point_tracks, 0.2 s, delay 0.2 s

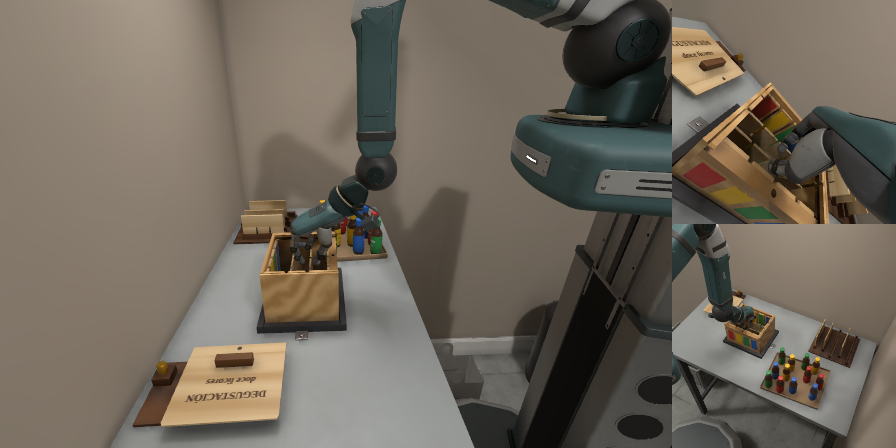R -57 75 675, -8 84 54, -100 -7 -4, 6, tips 15 32 124, 15 62 125, 6 44 74. Base. Camera 1254, -1 -91 -42
0: (310.4, 209.5, 0.611)
1: (314.1, 258.9, 0.676)
2: (301.9, 258.0, 0.675)
3: (0.015, 0.032, 0.124)
4: (0.015, 0.062, 0.125)
5: (0.006, 0.044, 0.074)
base: (0.000, 0.000, 0.000)

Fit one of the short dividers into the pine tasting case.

0: (312.0, 192.9, 0.554)
1: (321.3, 249.1, 0.616)
2: (307.6, 249.7, 0.614)
